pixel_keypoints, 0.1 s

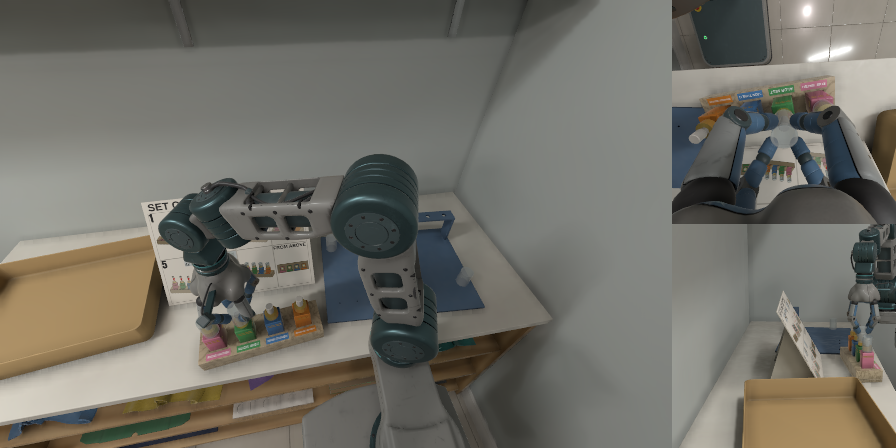R -222 188 602, 0 73 69, -79 -42 45, 29, tips 0 -23 157, 24 0 157, 0 25 157, -24 0 157. Base. Camera 717, 0 -72 -70

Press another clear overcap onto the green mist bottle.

R386582515405636519397622507t500514494i480500490m500478489r520500490 B500500500
